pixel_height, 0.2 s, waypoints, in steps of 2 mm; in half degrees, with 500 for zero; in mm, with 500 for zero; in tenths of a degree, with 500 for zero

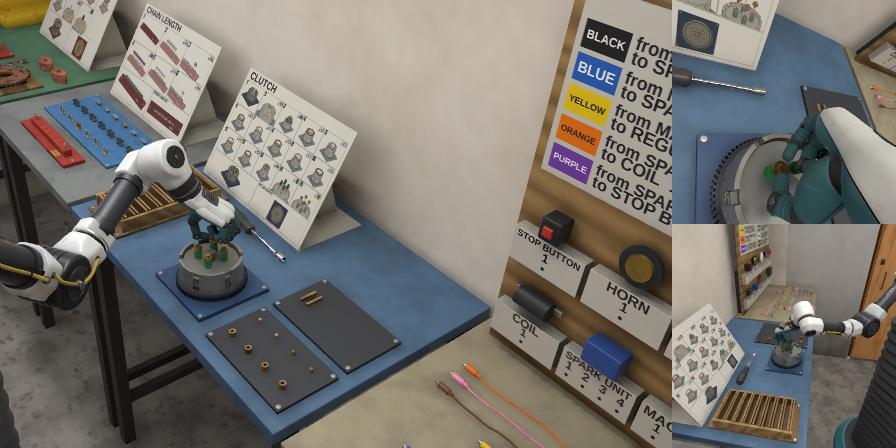R -192 900 1217, -7 100 -1, 99 8 8, 6, tips 18 32 107, 18 62 108, 6 43 74, -10 40 66, -22 40 59. Base. Camera 1852, 4 57 82, 100 -7 0

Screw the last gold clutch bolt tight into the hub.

R214241476500444500501i501500500m500500500r500500499l501500501 B500500500
